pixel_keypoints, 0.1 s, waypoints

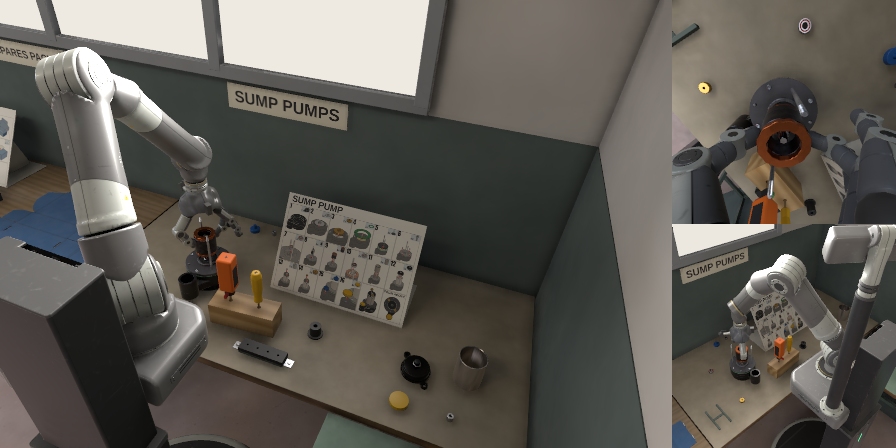R -388 41 1392, -4 80 60, 77 -36 53, 55, tips 0 -40 167, 30 95 176, 0 37 167, -30 94 176. Base. Camera 1029, 4 -81 -59

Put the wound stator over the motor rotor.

R365472504361528506379516501t500527488i500500500m500463484r500501500 B500500500
